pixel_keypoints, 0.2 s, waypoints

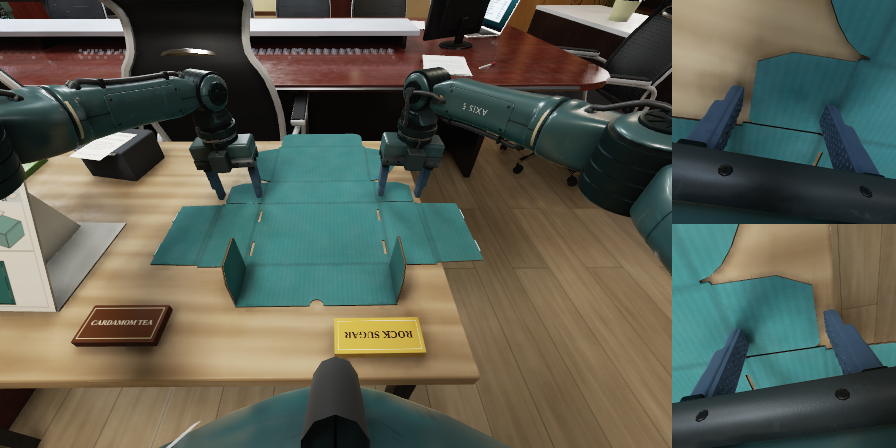R 137 -73 625, -7 72 69, 100 3 6, 70. L -206 -69 622, 6 72 69, 100 -5 -3, 70. Base. Head 0 44. Camera 397, 0 -72 -69

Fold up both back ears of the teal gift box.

R574373504 L388376504426450504386454504 B500500500 E501500
